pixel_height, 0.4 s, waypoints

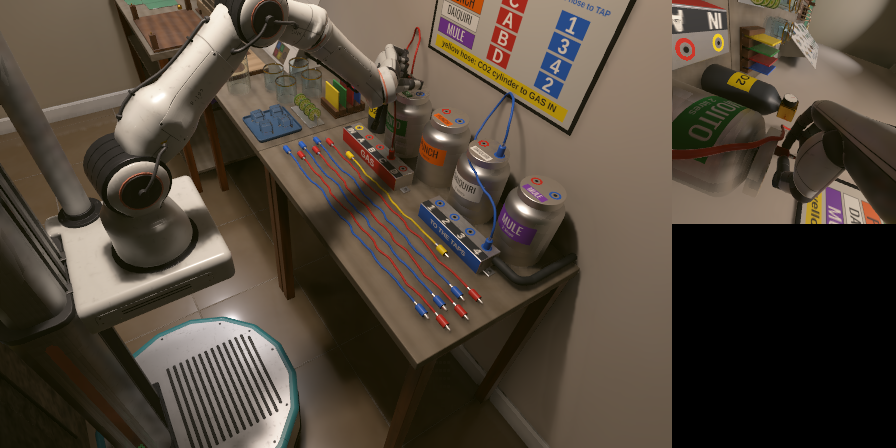R 247 641 1223, 81 32 50, -52 -2 85, 3, tips 23 49 154, 25 83 157, 9 64 89, -14 62 79, -32 59 73. Base. Camera 866, 2 72 69, 100 -2 0

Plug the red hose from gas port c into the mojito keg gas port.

R405078230500500499508t500493500i499508499m500499506r500497504l501497503 B500500500
